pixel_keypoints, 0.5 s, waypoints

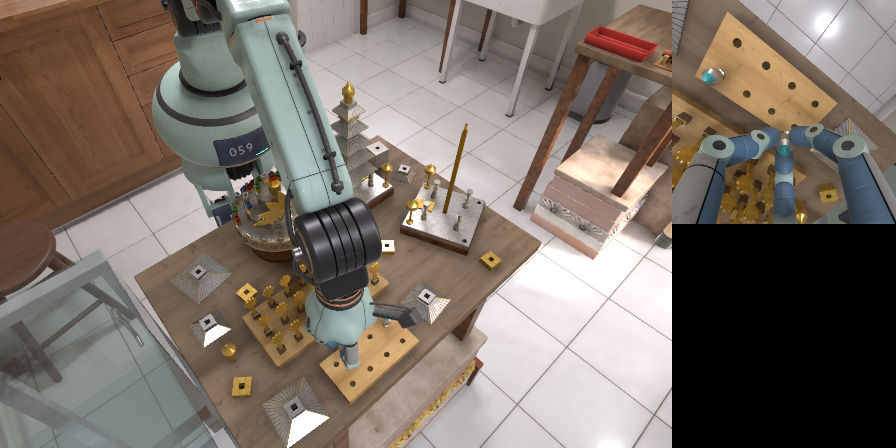R 10 180 619, 4 65 76, -68 57 -46, 12, tips 0 -14 146, 13 7 146, -11 7 146. Base. Camera 655, -3 -65 -76

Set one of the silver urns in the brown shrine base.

R605481616598548595590558605t500508496i490495494m510494494 B500500500
